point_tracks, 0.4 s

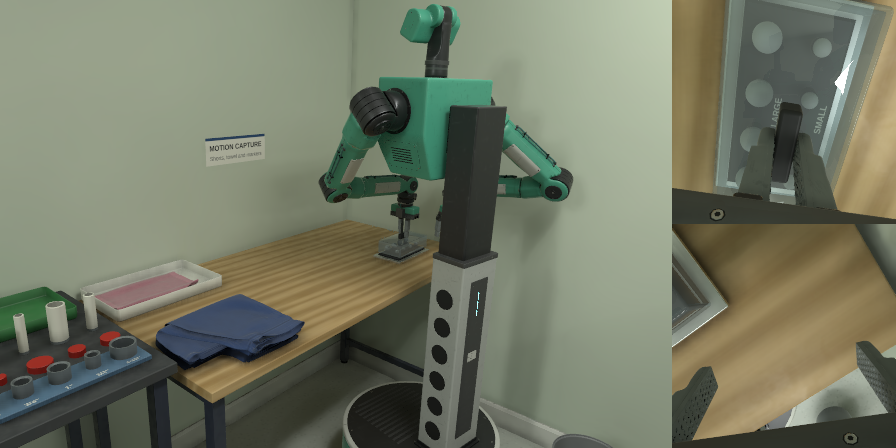R 472 35 2136, -9 91 41, 90 -10 42, 110. L 279 40 2114, -2 96 27, 76 19 -62, 16. Base. Camera 702, 3 -96 -27
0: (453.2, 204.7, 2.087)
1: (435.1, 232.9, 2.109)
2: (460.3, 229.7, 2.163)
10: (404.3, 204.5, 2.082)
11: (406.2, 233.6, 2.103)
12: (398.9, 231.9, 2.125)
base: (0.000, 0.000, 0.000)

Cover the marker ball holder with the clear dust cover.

10: (403.9, 204.9, 2.080)
11: (403.9, 233.6, 2.107)
12: (399.8, 232.6, 2.120)
